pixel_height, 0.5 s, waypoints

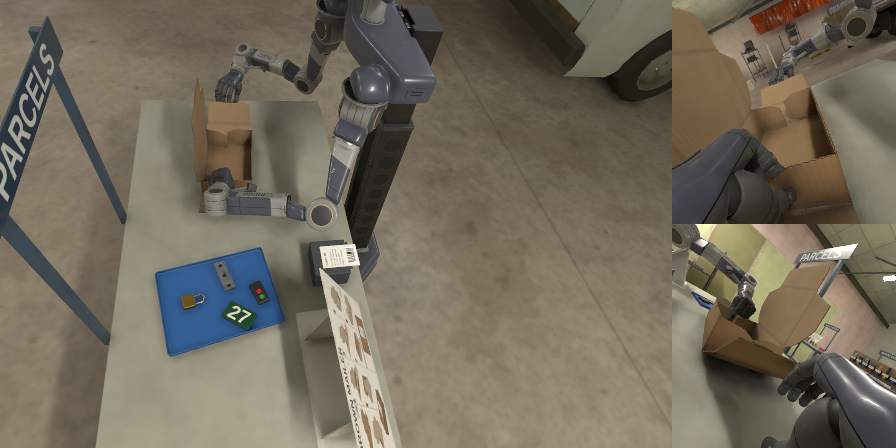R -264 1076 1321, -7 80 -60, -29 -59 -75, 47, tips 15 16 124, 21 78 126, 4 78 125, -12 80 122, -28 81 109. L -196 1069 897, 15 90 40, 34 33 -88, 0, tips 16 -43 123, 17 -54 125, 6 -45 63, -10 -43 55, -22 -42 51. Base. Camera 1117, 12 80 58, 99 -15 0

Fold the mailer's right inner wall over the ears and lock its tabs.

R230105055500500500501i500500499m500500500r500501500l500501500 L232188036500500498500t504467482i507535478m500501500r500500500l500500500 B500500500
